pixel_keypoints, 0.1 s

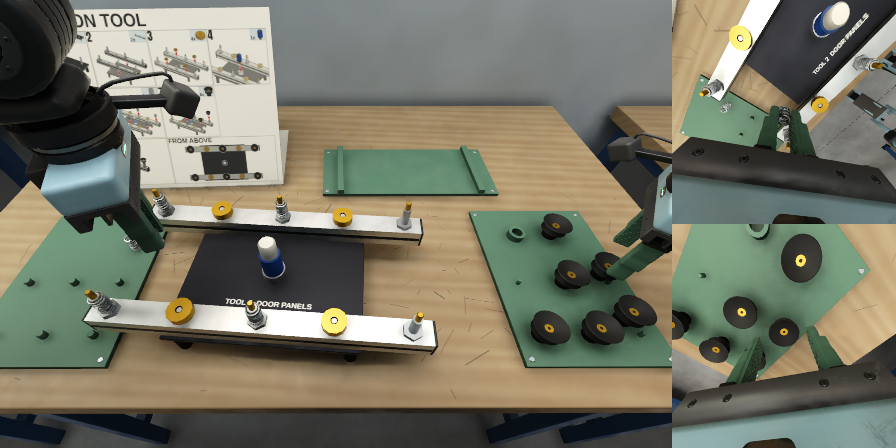R 407 42 443, 0 65 76, 60 -61 52, 60. L -208 10 350, 0 65 76, 37 71 -60, 15. Base. Head 0 50. Camera 1281, 0 -65 -76

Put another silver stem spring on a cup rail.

R855451499781572499787516499 L316363533364508539362488512 B500500500
